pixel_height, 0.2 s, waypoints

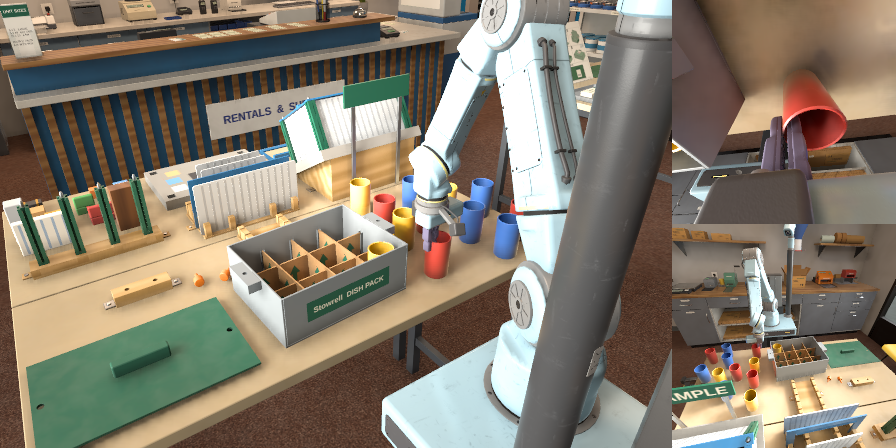R 184 575 907, 1 100 0, 81 -1 58, 4. Base. Camera 661, -1 50 87, 100 3 0

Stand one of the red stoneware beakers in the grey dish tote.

R428242090500500500496
